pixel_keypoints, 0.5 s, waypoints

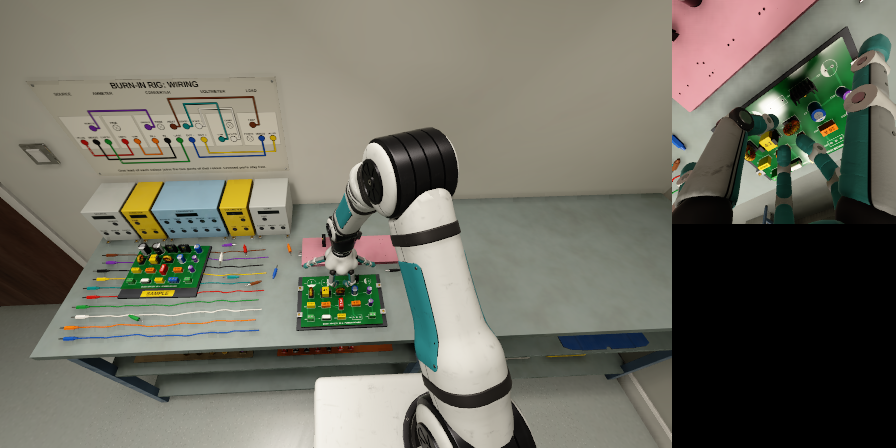R 15 172 958, -1 65 76, 4 76 -65, 32, tips 0 -24 147, 109 -35 133, 14 19 147, -14 19 147, -112 -37 129. Base. Camera 921, 0 -66 -75

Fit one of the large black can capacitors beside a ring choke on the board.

R502476642501500629502520627t500498500i504499496m502502500r499502500l500500500 B500500500
